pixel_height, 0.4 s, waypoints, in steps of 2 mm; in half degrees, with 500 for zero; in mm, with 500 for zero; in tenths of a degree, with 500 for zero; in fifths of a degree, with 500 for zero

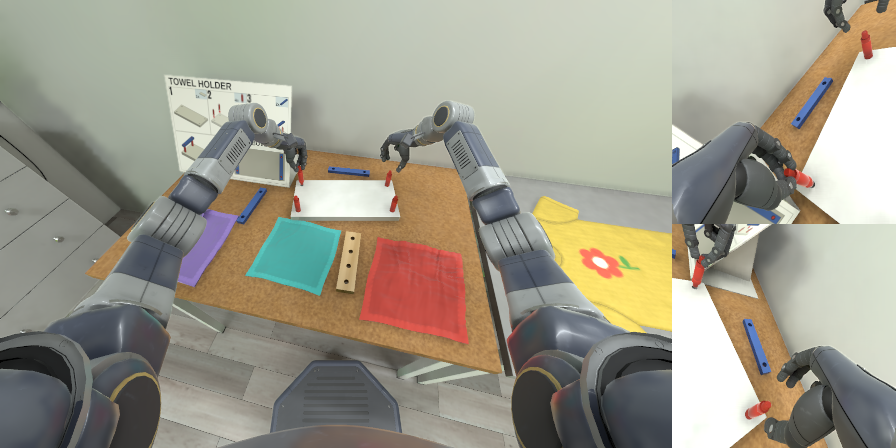R 185 453 610, -3 100 8, -55 -8 83, 47, tips 15 16 124, 24 78 125, 6 78 125, -10 41 62, -21 39 57. L -126 469 610, 3 100 0, -56 2 -83, 2, tips 15 -38 124, 24 -58 126, 6 -51 124, -10 -41 65, -21 -40 59. Base. Head 0 52. Camera 1373, 0 79 62, 100 0 0

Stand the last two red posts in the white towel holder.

R392161462500500500501t500499500i500500501m500500500r500499504l500499503 L297166452500500500499t500499500i499503499m500498501r500500499l500500500 B500500500
